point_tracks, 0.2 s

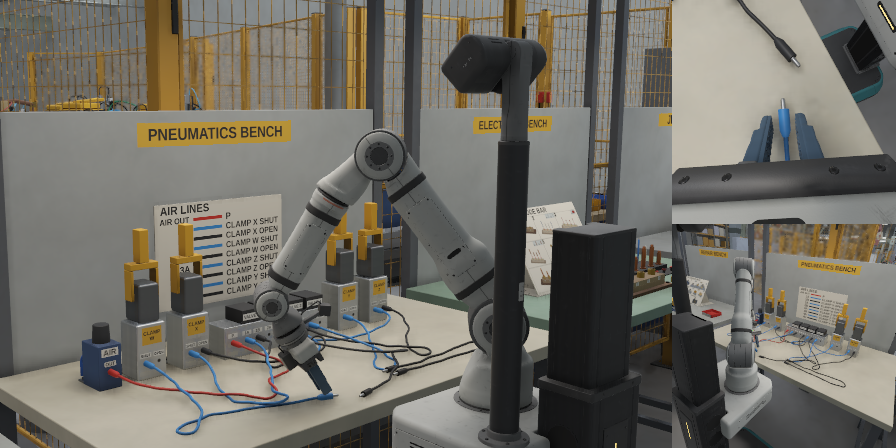R -29 341 1800, 46 83 31, 38 13 -92, 24. Base. Camera 633, 0 -99 -15
0: (294.3, 339.8, 1.763)
1: (317.7, 381.4, 1.820)
2: (325.3, 387.8, 1.780)
base: (0.000, 0.000, 0.000)

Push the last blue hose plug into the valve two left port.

0: (294.6, 347.0, 1.765)
1: (317.9, 388.3, 1.822)
2: (325.5, 394.9, 1.781)
